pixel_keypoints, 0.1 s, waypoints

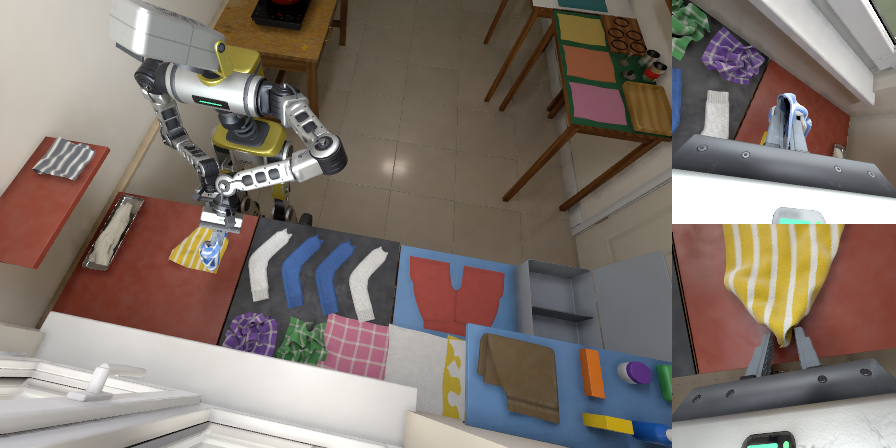R -480 -40 1301, -10 78 62, -99 -14 2, 30. L -359 74 970, -31 89 33, -92 -20 -35, 4. Base. Camera 1980, 2 -44 -90

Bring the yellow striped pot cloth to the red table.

R375443495385482495373479495 L372494504363547505368548502 B500500500
